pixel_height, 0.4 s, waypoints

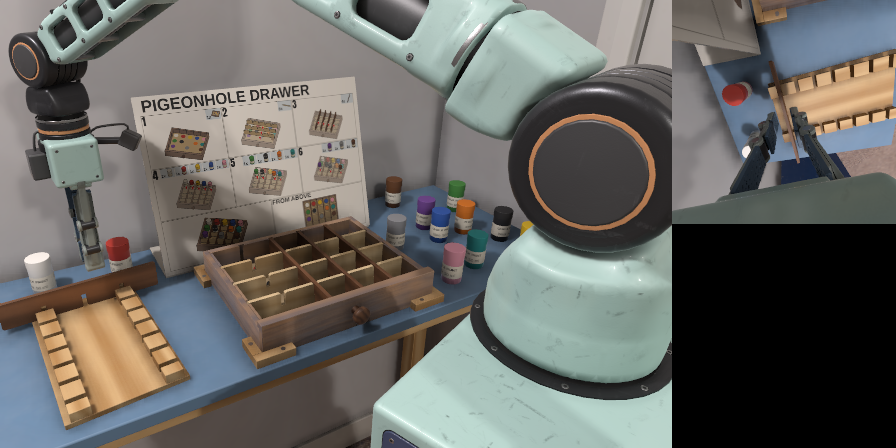R -361 393 691, 0 100 -1, 58 -1 -81, 24. Camera 489, 1 44 90, 100 -2 0

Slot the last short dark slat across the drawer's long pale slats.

R095274053500501500500
